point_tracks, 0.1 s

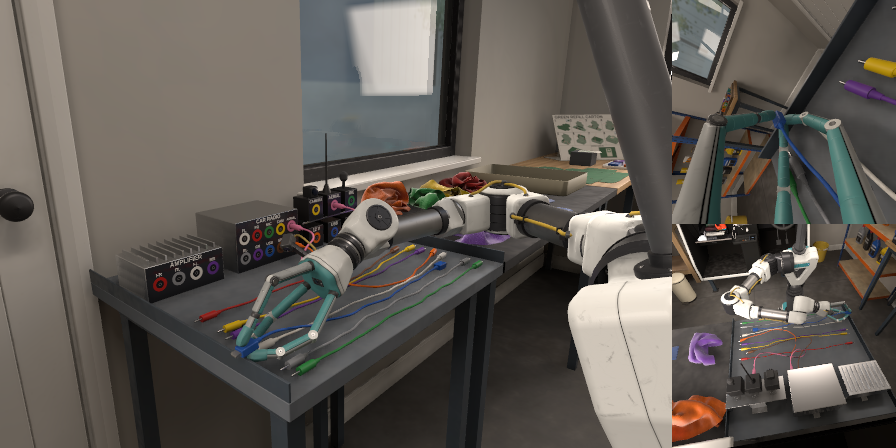R -116 171 620, -60 58 -55, 27 80 54, 8, tips 0 -21 199, 4 2 199, -5 2 199. Base. Camera 357, 0 -97 -26
0: (306.0, 291.2, 0.687)
1: (245.8, 342.7, 0.613)
2: (253.5, 356.2, 0.628)
3: (0.000, -0.021, 0.199)
4: (0.004, 0.002, 0.199)
5: (-0.005, 0.002, 0.199)
base: (0.000, 0.000, 0.000)

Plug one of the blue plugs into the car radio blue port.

0: (312.0, 282.9, 0.691)
1: (248.7, 331.9, 0.627)
2: (254.4, 341.8, 0.637)
3: (0.000, -0.017, 0.198)
4: (-0.002, -0.001, 0.196)
5: (0.002, 0.000, 0.196)
